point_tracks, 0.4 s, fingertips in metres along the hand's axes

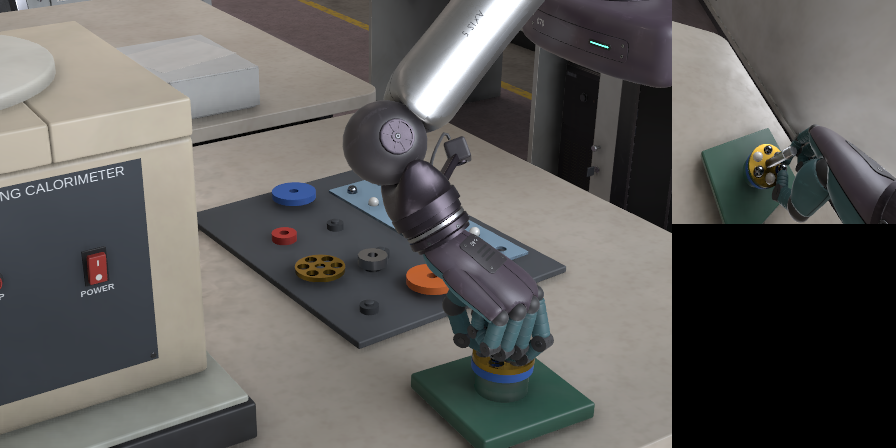R 152 131 1049, 1 90 43, 86 21 -46, 2, tips 18 34 106, 18 58 108, 6 45 63, -10 43 56, -22 42 51. Base. Camera 631, -1 -90 -43
0: (502.3, 248.1, 0.998)
1: (484.5, 358.2, 1.054)
2: (506.5, 364.5, 1.044)
3 thumb: (0.018, 0.034, 0.106)
4 index: (0.018, 0.058, 0.108)
5 middle: (0.006, 0.045, 0.063)
6 ring: (-0.010, 0.043, 0.056)
7 little: (-0.022, 0.042, 0.051)
base: (0.000, 0.000, 0.000)

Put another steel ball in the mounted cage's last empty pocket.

0: (502.5, 251.7, 0.999)
1: (482.8, 361.0, 1.056)
2: (508.9, 368.4, 1.044)
3 thumb: (0.018, 0.030, 0.107)
4 index: (0.017, 0.062, 0.108)
5 middle: (0.006, 0.044, 0.063)
7 little: (-0.021, 0.042, 0.051)
